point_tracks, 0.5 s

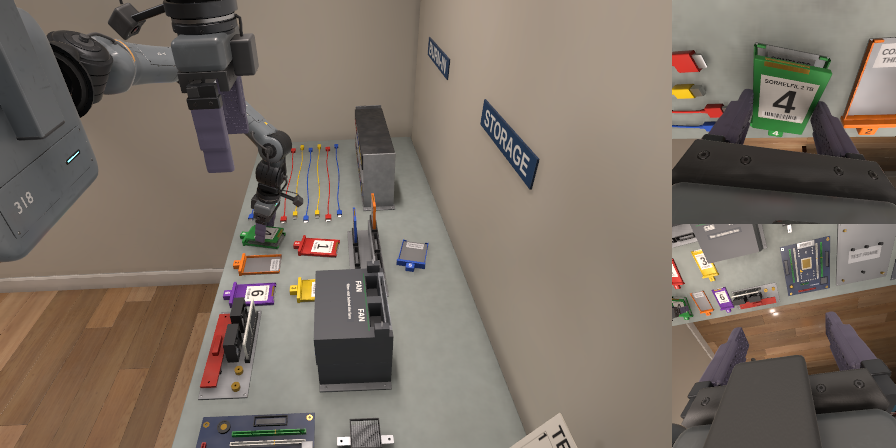R -127 -98 507, 4 82 58, 1 58 -82, 94. L -218 19 1316, -18 77 61, -24 57 -79, 69. Base. Camera 806, -4 -82 -58
0: (205.6, 30.7, 0.437)
1: (236.1, 121.4, 0.553)
2: (217.5, 162.2, 0.460)
10: (267.2, 197.7, 1.242)
11: (258.5, 237.9, 1.281)
12: (269.1, 221.2, 1.351)
base: (0.000, 0.000, 0.000)

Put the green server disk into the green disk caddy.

0: (205.8, 30.9, 0.438)
1: (236.2, 121.5, 0.553)
2: (217.6, 162.4, 0.460)
10: (268.5, 201.1, 1.251)
11: (259.9, 239.9, 1.293)
12: (269.0, 225.2, 1.355)
